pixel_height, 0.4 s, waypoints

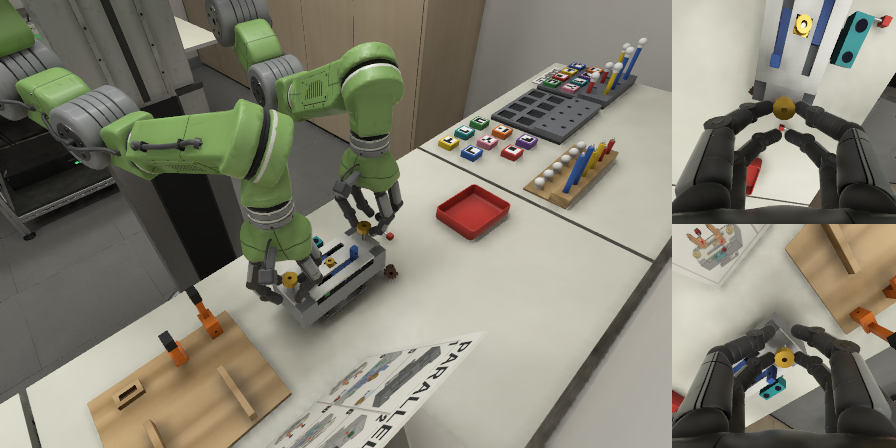R -98 467 350, 0 100 -1, -100 0 -3, 16, tips 19 -16 146, 18 16 146, -18 19 147, -18 -18 147. L 33 466 491, 0 100 -1, -81 0 58, 22, tips 18 19 146, 18 -19 146, -18 -10 144, -18 9 144. Base. Camera 582, -4 69 72, 100 6 0

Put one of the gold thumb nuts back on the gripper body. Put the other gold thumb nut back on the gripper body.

R289288110500500500501t500500500i500500500m500486495r500514495 L368221110500500500485t500494498i500507498m500500500r500500500 B500500500
